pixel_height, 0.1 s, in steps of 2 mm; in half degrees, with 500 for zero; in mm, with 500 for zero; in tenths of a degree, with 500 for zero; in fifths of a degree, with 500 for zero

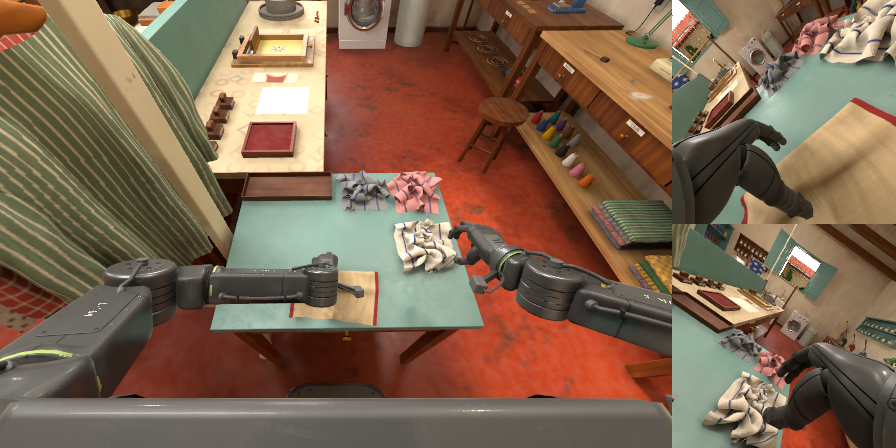R 262 497 290, -18 94 30, 0 -31 95, 40, tips 13 13 105, 20 65 106, 5 66 105, -8 34 55, -18 33 50. L -14 661 295, 0 100 0, -4 0 -100, 72, tips 12 3 105, 20 -82 105, 5 -82 105, -8 -33 55, -18 -33 50. Base. Head 0 54. Camera 1498, 0 81 58, 100 0 0

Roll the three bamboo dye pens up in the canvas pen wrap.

R456247501500500500501t500500500i500500500m500500500r500500500l500500499 L330278413499500500499t500500500i500500500m500500500r500500499l500500500 B500500500 E501500
